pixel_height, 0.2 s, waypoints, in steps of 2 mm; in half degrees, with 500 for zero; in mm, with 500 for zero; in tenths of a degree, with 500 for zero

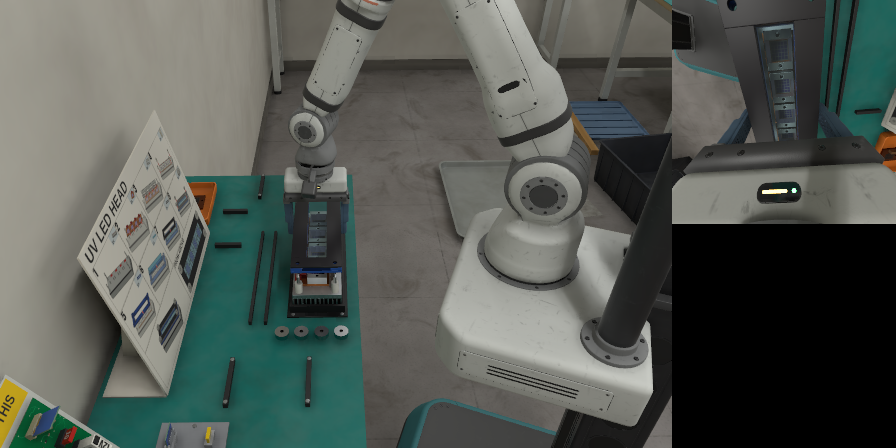R -41 694 891, 0 100 1, -100 0 -1, 90. Base. Camera 1600, 0 61 79, 100 1 0

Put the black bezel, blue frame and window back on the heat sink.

R317230447500500500490 B501500500
